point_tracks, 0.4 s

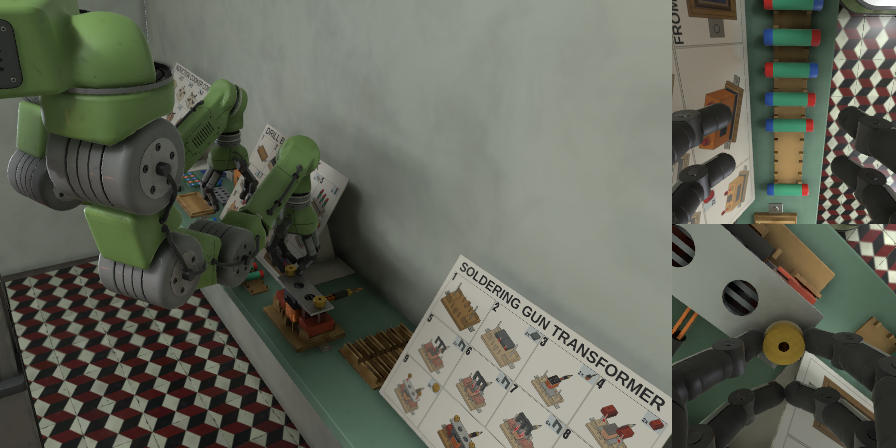R -92 89 1278, -6 88 47, -96 -18 22, 21, tips 18 -18 146, 18 19 146, -18 7 142, -18 -8 142. L -261 -58 1433, -6 88 47, -86 20 -48, 66, tips 18 41 146, 18 -41 146, -18 -41 146, -18 41 147. Base. Camera 787, 6 -88 -47
0: (294.6, 214.8, 1.222)
1: (301.8, 265.3, 1.274)
2: (284.2, 261.6, 1.283)
3: (0.018, -0.018, 0.146)
4: (0.018, 0.019, 0.146)
5: (-0.018, 0.007, 0.142)
6: (-0.018, -0.008, 0.142)
10: (227.3, 153.7, 1.377)
11: (212.0, 202.6, 1.413)
12: (244.9, 196.3, 1.454)
13: (0.018, 0.041, 0.146)
14: (0.018, -0.041, 0.146)
15: (-0.018, -0.041, 0.146)
16: (-0.018, 0.041, 0.147)
base: (0.000, 0.000, 0.000)

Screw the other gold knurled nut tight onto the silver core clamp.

0: (299.8, 217.6, 1.213)
1: (299.7, 269.5, 1.259)
2: (296.3, 263.3, 1.280)
3: (0.019, -0.010, 0.144)
4: (0.018, 0.006, 0.142)
5: (-0.018, 0.006, 0.142)
6: (-0.018, -0.007, 0.142)
10: (227.4, 153.7, 1.377)
11: (211.9, 202.6, 1.412)
12: (245.1, 196.3, 1.454)
